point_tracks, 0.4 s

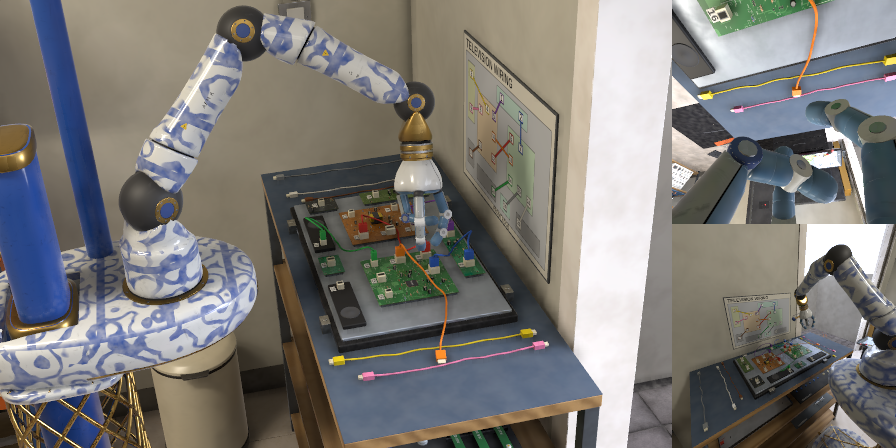R 156 29 1714, 6 99 15, 81 4 -58, 41, tips 0 29 103, 25 14 147, -25 14 147. Base. Camera 1053, -6 -87 -49
0: (416.8, 173.9, 1.695)
1: (405.8, 238.1, 1.731)
2: (434.7, 239.7, 1.696)
3: (0.000, 0.029, 0.103)
4: (0.025, 0.014, 0.147)
5: (-0.025, 0.014, 0.147)
base: (0.000, 0.000, 0.000)

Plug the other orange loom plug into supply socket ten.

0: (423.8, 194.3, 1.667)
1: (419.5, 259.7, 1.704)
2: (436.2, 262.3, 1.648)
3: (0.000, 0.028, 0.102)
